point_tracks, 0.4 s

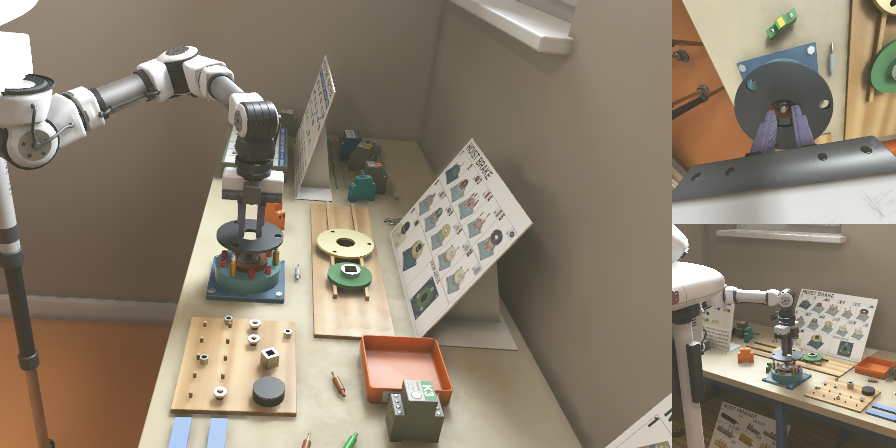R -166 13 1188, -11 88 45, 99 7 11, 22. Base. Camera 684, 11 -89 -45
0: (252.7, 172.6, 1.134)
1: (238.6, 228.8, 1.186)
2: (260.3, 230.2, 1.191)
base: (0.000, 0.000, 0.000)

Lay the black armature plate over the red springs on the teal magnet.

0: (251.3, 179.1, 1.139)
1: (236.9, 234.6, 1.192)
2: (260.6, 236.2, 1.196)
